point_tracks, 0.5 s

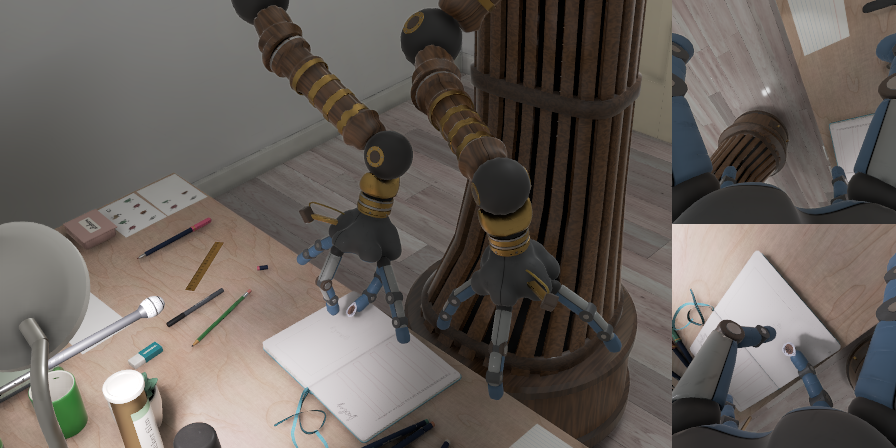R 21 142 1506, -24 91 34, 76 -4 64, 38, tips 0 -29 179, 146 0 157, 0 28 178, -145 0 158. L 299 182 1340, 23 84 50, -45 55 -71, 195, tips 0 136 159, 137 0 162, 0 -137 162, -137 0 162. Camera 1030, -10 -81 -57
0: (363.2, 241.9, 1.465)
1: (334.1, 304.5, 1.488)
2: (358.6, 301.2, 1.525)
3: (0.000, -0.029, 0.179)
4: (0.146, 0.000, 0.157)
5: (0.000, 0.028, 0.178)
6: (-0.145, 0.000, 0.158)
10: (514.4, 277.1, 1.280)
11: (502.7, 384.3, 1.264)
12: (543.1, 296.8, 1.416)
13: (0.000, 0.136, 0.159)
14: (0.137, 0.000, 0.162)
15: (0.000, -0.137, 0.162)
16: (-0.137, 0.000, 0.162)

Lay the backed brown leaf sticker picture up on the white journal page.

0: (353.6, 245.4, 1.454)
1: (324.1, 310.0, 1.477)
2: (358.7, 302.2, 1.525)
3: (0.000, -0.039, 0.179)
5: (0.000, 0.039, 0.178)
6: (-0.146, 0.000, 0.158)
10: (514.3, 277.2, 1.280)
11: (502.7, 384.4, 1.264)
12: (543.1, 296.8, 1.416)
13: (0.000, 0.137, 0.159)
14: (0.138, 0.000, 0.161)
15: (0.000, -0.138, 0.161)
16: (-0.138, 0.000, 0.161)
